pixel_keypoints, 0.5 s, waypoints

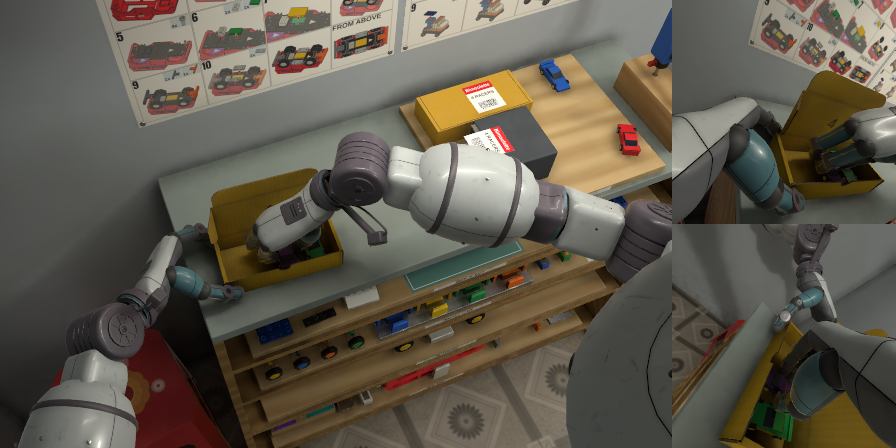R -87 41 1221, -9 33 94, -95 25 -18, 23, tips 22 36 154, 29 80 155, 6 79 155. L -187 68 1201, 76 6 64, 35 80 -49, 88, tips 22 -4 153, 30 -112 155, 6 -112 154. Base. Camera 1863, 0 -56 -83

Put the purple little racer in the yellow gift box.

R450499501463528501436539500t500498500i500501500m500502500 L323556500396594503381525497t500490501i500505501m500505499 B500500500
